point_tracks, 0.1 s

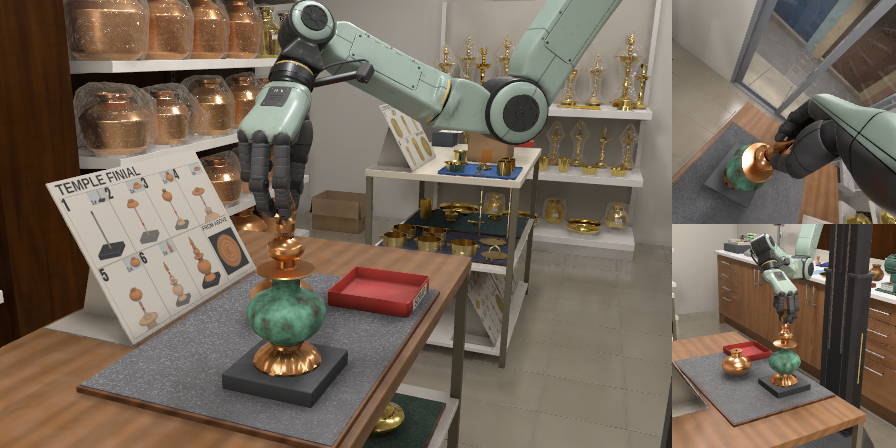R -72 -30 877, -1 96 26, -35 24 -90, 21, tips 22 35 149, 31 76 151, 7 74 150, -13 48 73. Camera 476, 1 -97 -26
0: (282.1, 113.3, 0.846)
1: (289.0, 198.3, 0.896)
2: (276.5, 204.5, 0.859)
3: (0.022, 0.035, 0.149)
4: (0.031, 0.076, 0.151)
5: (0.007, 0.074, 0.150)
6: (-0.013, 0.048, 0.073)

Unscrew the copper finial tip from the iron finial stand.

0: (282.9, 104.7, 0.842)
1: (287.4, 191.6, 0.885)
2: (279.8, 195.4, 0.862)
3: (0.020, 0.045, 0.146)
4: (0.030, 0.071, 0.149)
5: (0.008, 0.071, 0.149)
6: (-0.013, 0.049, 0.070)
